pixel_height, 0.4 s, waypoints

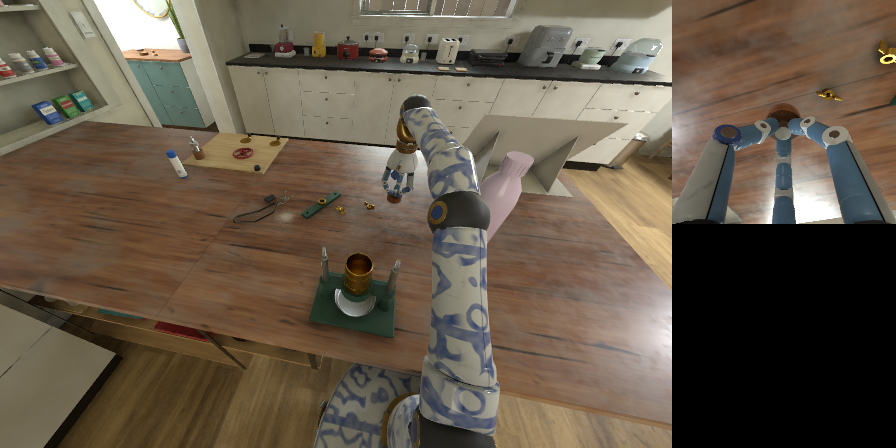R 197 466 608, -1 100 1, -56 -1 83, 12, tips 0 -15 146, 12 7 146, -11 6 146. Base. Head 11 46. Camera 556, 0 72 70, 100 0 0

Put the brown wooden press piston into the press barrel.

R395185115504499500488t500513494i485490491m514492492 B500500500
